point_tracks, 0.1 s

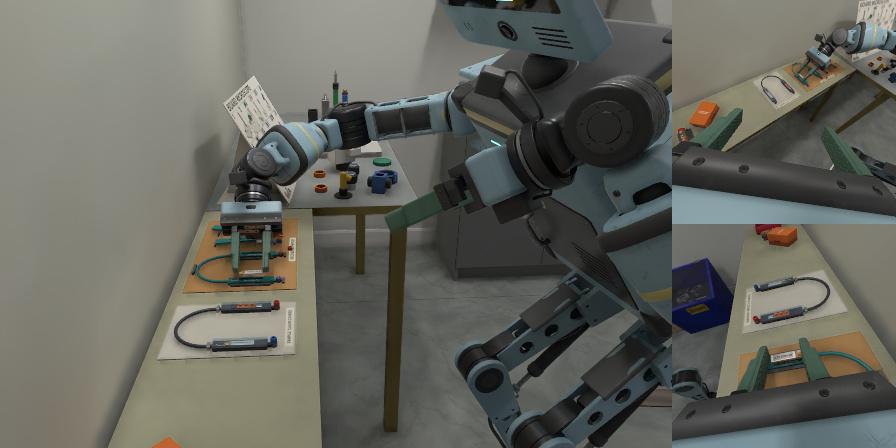R -153 73 990, 5 86 -51, -100 3 -6, 42. L 104 -17 611, -64 34 69, 66 -22 72, 110. Base. Camera 504, -1 -91 -41
0: (251.3, 207.1, 1.052)
1: (266.8, 263.2, 0.992)
2: (232.0, 264.3, 0.988)
10: (524.3, 162.7, 0.528)
11: (459.0, 197.0, 0.658)
12: (394.5, 220.2, 0.565)
base: (0.000, 0.000, 0.000)

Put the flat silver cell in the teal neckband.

0: (250.6, 209.5, 1.053)
1: (264.9, 265.6, 0.993)
2: (232.7, 266.6, 0.990)
10: (524.2, 162.7, 0.528)
11: (458.9, 197.0, 0.658)
12: (394.5, 220.2, 0.565)
